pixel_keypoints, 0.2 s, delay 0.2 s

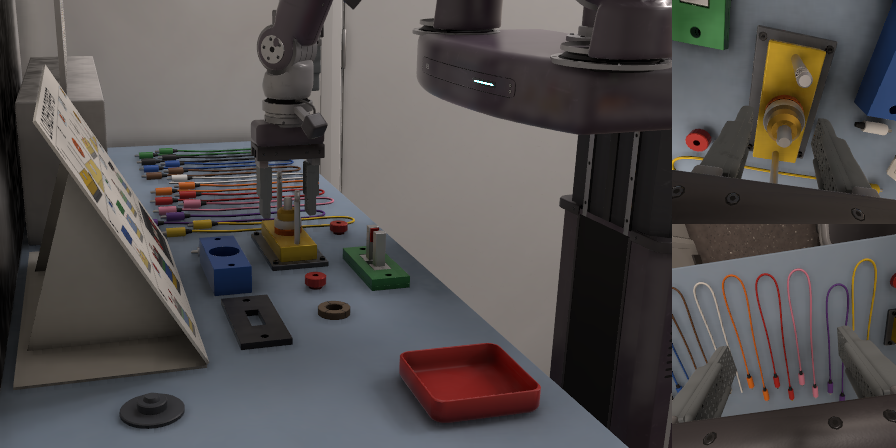R -59 -244 1486, -1 96 29, 33 28 -90, 94. L -69 -25 1253, -1 96 29, -96 7 -27, 55. Base. Camera 1264, 1 -96 -29

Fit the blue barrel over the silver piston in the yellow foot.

R464174500 L431293459404427459459422461 B500500500
